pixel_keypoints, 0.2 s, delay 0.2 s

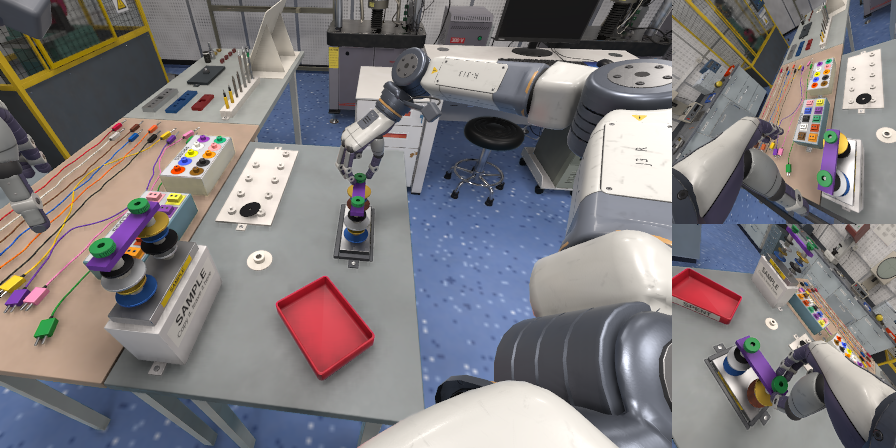R 54 -107 681, 0 71 70, -95 21 -22, 24, tips 15 27 124, 23 66 125, 7 66 125, -10 40 66, -22 39 60. L -327 -37 338, 0 71 70, 58 57 -58, 96, tips 15 12 123, 21 -106 124, 4 -106 125, -13 -107 122, -28 -104 102. Base. Head -36 45. Camera 538, 0 -71 -70

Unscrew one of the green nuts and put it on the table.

R527350504526419514520432493t500503500i500498499m500496499r500500500l500500500 L120275502 B500500500
